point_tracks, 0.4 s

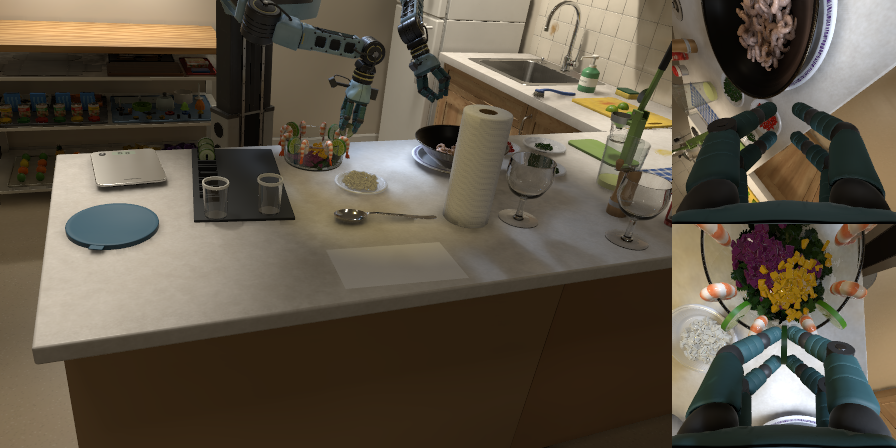R 36 -283 1686, -26 86 44, -10 -48 87, 3, tips 18 -9 131, 19 10 131, -19 8 131, -19 -10 131. L 330 -415 1880, 41 90 13, -71 23 66, 15, tips 19 16 131, 19 -15 131, -19 -16 131, -19 15 131. Base. Camera 1570, 9 -88 -47
0: (359.3, 85.1, 1.633)
1: (348.1, 126.4, 1.676)
2: (347.1, 123.8, 1.696)
3: (0.018, -0.009, 0.131)
4: (0.019, 0.010, 0.131)
5: (-0.019, 0.008, 0.131)
6: (-0.019, -0.010, 0.131)
10: (422.6, 59.3, 1.865)
11: (432.9, 96.2, 1.891)
12: (441.8, 92.1, 1.868)
13: (0.019, 0.016, 0.131)
14: (0.019, -0.015, 0.131)
15: (-0.019, -0.016, 0.131)
16: (-0.019, 0.015, 0.131)
base: (0.000, 0.000, 0.000)

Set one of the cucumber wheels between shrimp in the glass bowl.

0: (356.2, 94.3, 1.644)
1: (345.4, 134.9, 1.689)
2: (344.5, 132.5, 1.706)
3: (0.018, -0.007, 0.130)
4: (0.019, 0.006, 0.129)
5: (-0.019, 0.005, 0.130)
6: (-0.019, -0.005, 0.129)
10: (422.6, 59.3, 1.864)
11: (432.8, 96.2, 1.891)
12: (441.7, 92.1, 1.868)
14: (0.019, -0.016, 0.131)
16: (-0.019, 0.016, 0.131)
